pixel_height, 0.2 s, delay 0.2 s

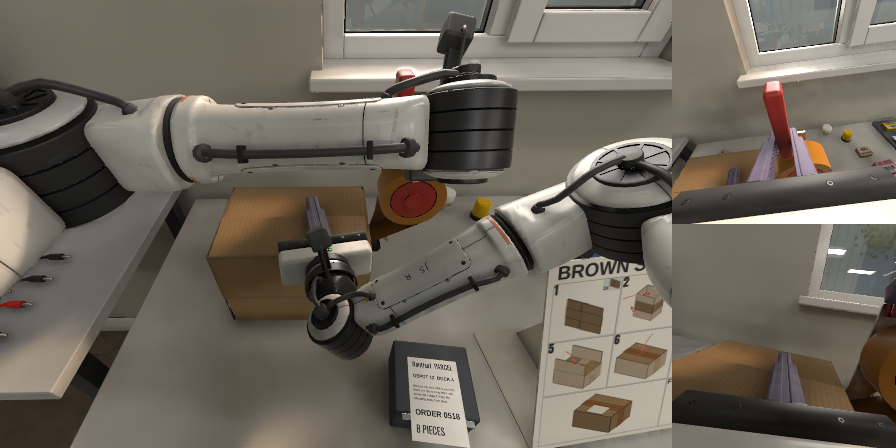R -42 357 436, -18 10 98, 98 0 18, 0. L 95 228 431, 1 49 87, 100 -3 0, 22. Base. Head 0 43. Camera 574, 0 68 73, 100 0 0

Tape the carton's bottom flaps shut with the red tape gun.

R312210203495499499500 L388124370499498499478 B500500500
